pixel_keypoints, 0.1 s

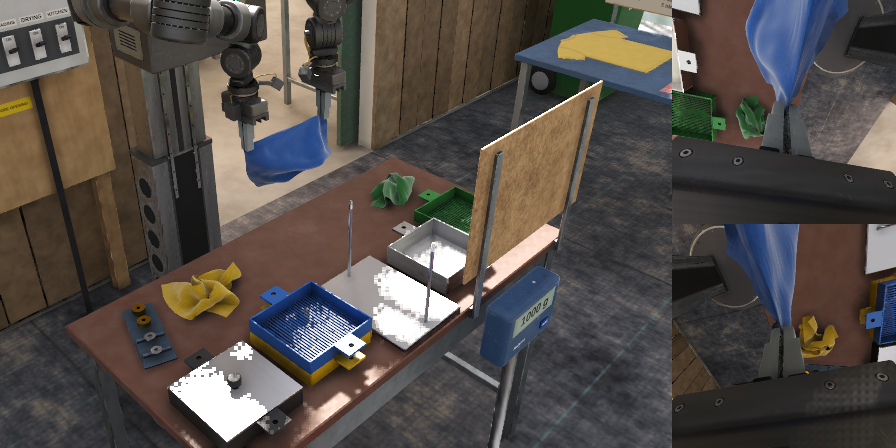R -204 -184 1628, -1 83 56, 71 39 -58, 2. L -32 -280 1777, -1 83 55, -72 -39 58, 4. Base. Camera 1049, 1 -83 -55

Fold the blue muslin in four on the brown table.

R408308500409379499413383501 L487265500484332499489334501 B500500500
